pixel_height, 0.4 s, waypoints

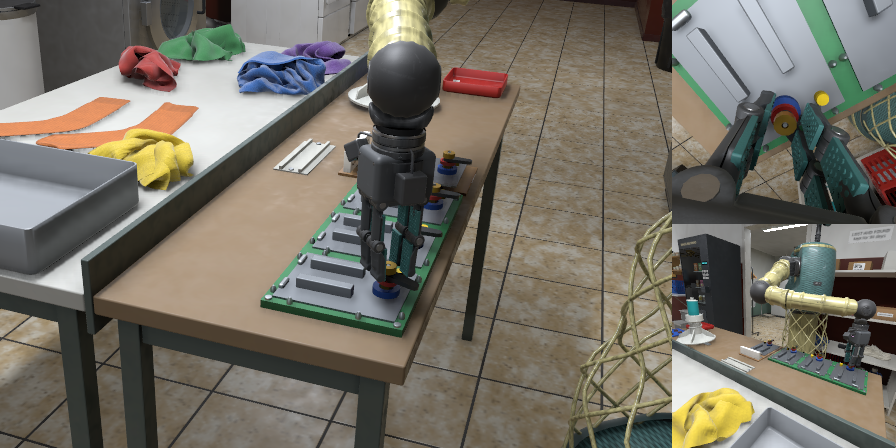R 91 451 871, 0 100 0, 92 0 40, 29. Camera 515, 2 42 91, 100 -5 0

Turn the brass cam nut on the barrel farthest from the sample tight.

R388256065500413500500
